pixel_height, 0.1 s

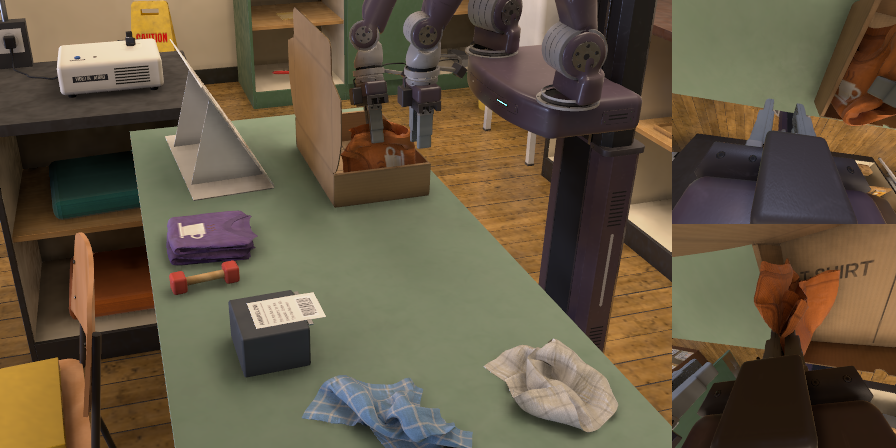R 83 676 1701, 11 93 -35, -24 36 90, 8. L 168 626 1567, 2 100 0, -27 0 96, 29. Base. Camera 815, 0 47 89, 100 1 0

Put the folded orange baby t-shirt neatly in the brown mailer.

R373136136494500498496 L419138189500500500500 B500500500
